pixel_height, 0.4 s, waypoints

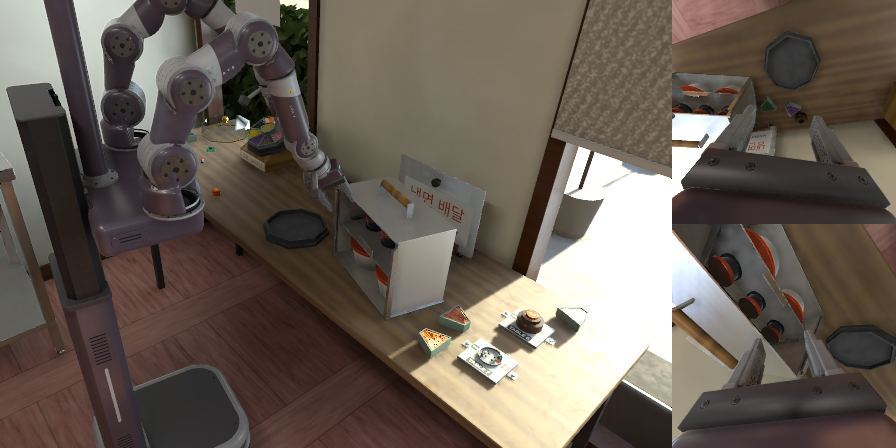R 41 683 1209, 46 85 28, -88 48 -1, 56. L -123 583 1426, 23 97 8, -30 0 95, 75. Base. Camera 946, 2 53 85, 100 -5 0

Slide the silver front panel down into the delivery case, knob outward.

R330186279501540542500 L284131362 B500500500
